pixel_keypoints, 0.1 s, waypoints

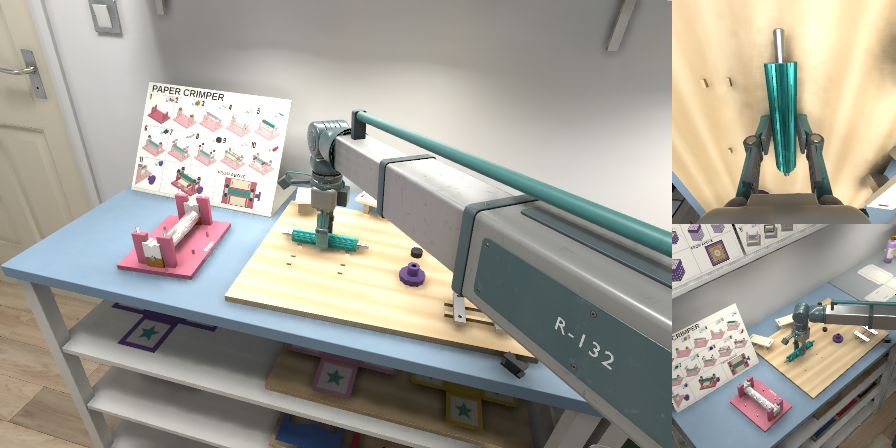R -25 28 898, -5 85 52, 23 -49 84, 31. Base. Camera 529, 5 -85 -52

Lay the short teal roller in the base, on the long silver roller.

R488424479485502495487495466 B500500500
